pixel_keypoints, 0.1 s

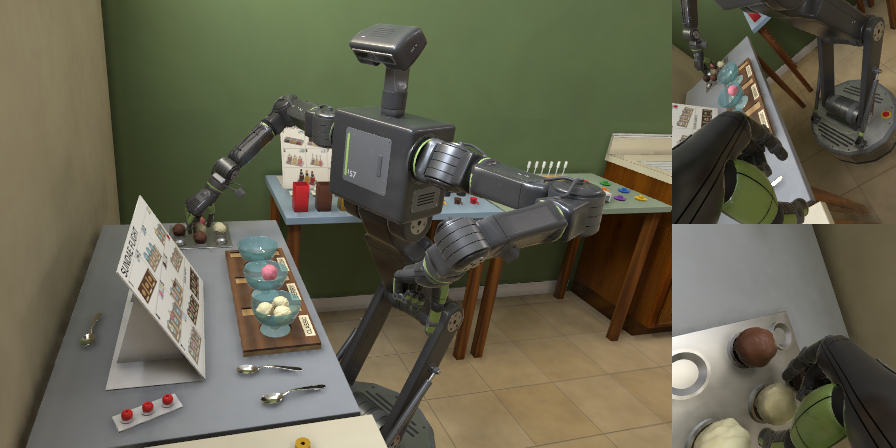R -459 11 1707, -21 78 59, -70 31 -65, 36, tips 15 12 124, 15 82 126, 6 43 74, -10 40 66, -22 39 60. L 155 170 918, -8 92 37, 28 38 -88, 28, tips 15 -17 124, 16 -77 125, 6 -44 74, -10 -40 66, -21 -39 59. Base. Camera 722, 8 -92 -38

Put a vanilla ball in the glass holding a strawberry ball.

R365461500371500500356507500t500499500i500500500m499500500r500500500l501500500 L594549500589648503579629497t500500500i500500500m500500500r500500500l500500500 B500500500
